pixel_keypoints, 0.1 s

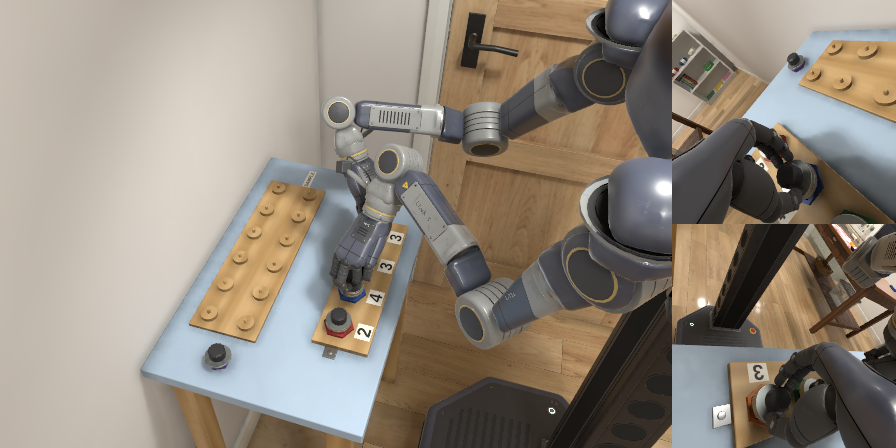R 81 -14 1237, 0 70 72, 57 59 -58, 32, tips 15 24 124, 24 70 125, 6 70 125, -10 40 66, -21 39 59. L 31 98 1122, 1 70 72, 61 -57 55, 32, tips 15 -24 125, 24 -70 125, 6 -70 125, -10 -40 66, -22 -39 60. Base. Camera 935, 0 -70 -72

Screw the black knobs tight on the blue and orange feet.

R540424500531479499544498502t500502500i500498500m500497500r500500500l500500500 L516511500522564499508585502t500497500i500502500m500502500r500500500l500500500 B500500500
